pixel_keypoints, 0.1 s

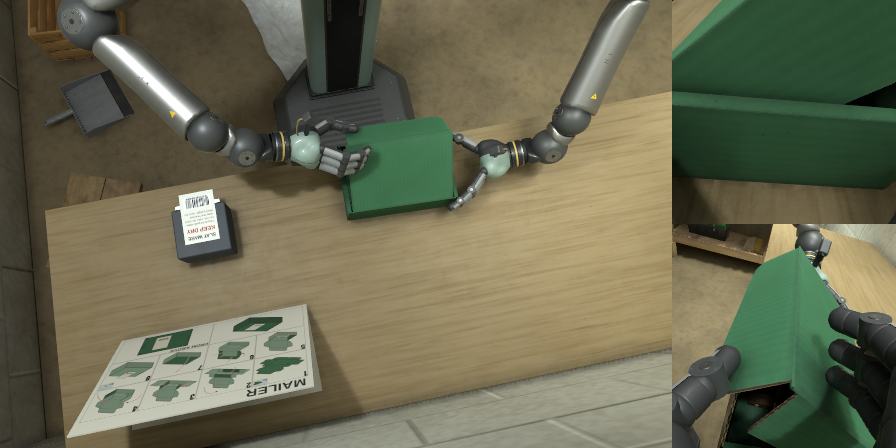R 42 -169 1039, 95 -9 30, 24 84 -49, 60, tips 0 -39 145, 23 38 147, 0 39 147, -23 37 147. L 249 -126 1155, -95 19 24, -15 -97 19, 126, tips 0 90 135, 23 -95 135, 0 -89 136, -23 -87 138. Base. Camera 2009, 0 -20 -98

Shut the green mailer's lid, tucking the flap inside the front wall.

R465386510514363516525403505t500500500i500501500m500500500r500499500 L658400500599374500611463500t500483509i500504503m500502501r500515507 B500500500
